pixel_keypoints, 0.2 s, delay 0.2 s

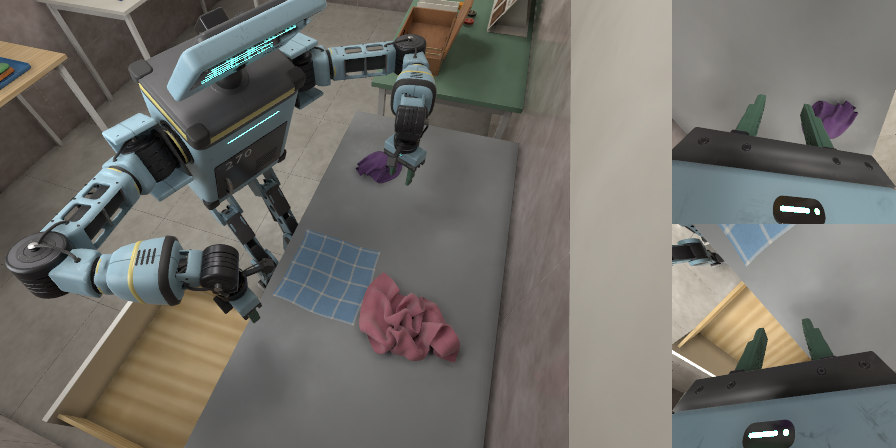R -211 203 857, 5 57 82, 71 56 -43, 50. L 195 -145 1080, 4 56 83, -71 -57 42, 50. Base. Camera 1792, -4 -57 -82

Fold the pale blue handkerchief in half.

R397593500 L568383500 B522440459
